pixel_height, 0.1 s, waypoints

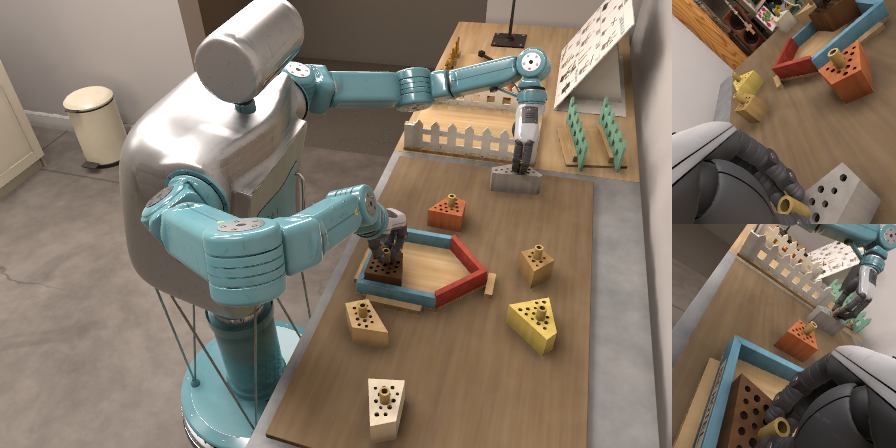R 46 756 820, 0 100 4, 68 -3 73, 8, tips 15 35 124, 23 59 125, 6 56 125. L 372 762 1109, 0 100 0, 17 0 99, 10, tips 15 -33 125, 24 -58 126, 6 -58 126. Base. Camera 845, -4 63 77, 100 7 0

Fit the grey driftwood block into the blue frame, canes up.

R385254087500500500492t500504499i500498499m500498499 L518163083501499501490t501489497i499502499m500503498 B500499500
